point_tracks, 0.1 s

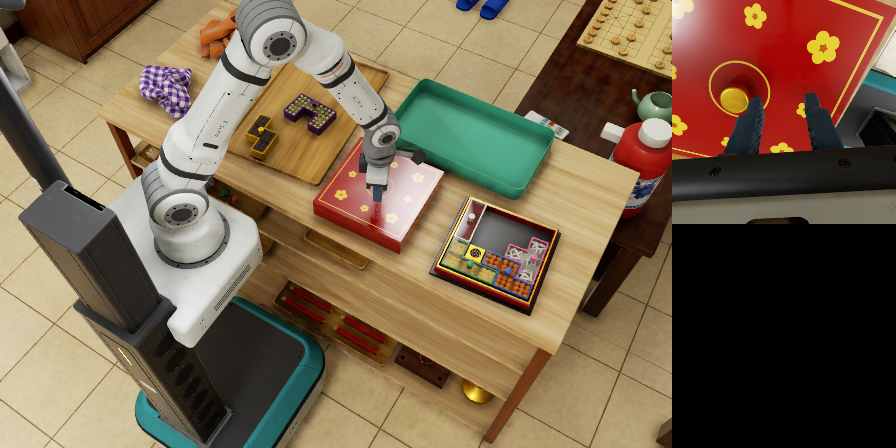R 100 -82 1504, 4 54 84, -14 83 -53, 36. Base. Camera 1314, -2 -56 -83
0: (378.5, 156.4, 1.404)
1: (378.7, 179.1, 1.519)
2: (376.2, 198.1, 1.489)
base: (0.000, 0.000, 0.000)

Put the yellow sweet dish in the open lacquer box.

0: (358.2, 143.4, 1.426)
1: (360.1, 167.0, 1.541)
2: (356.0, 185.3, 1.511)
base: (0.000, 0.000, -0.001)
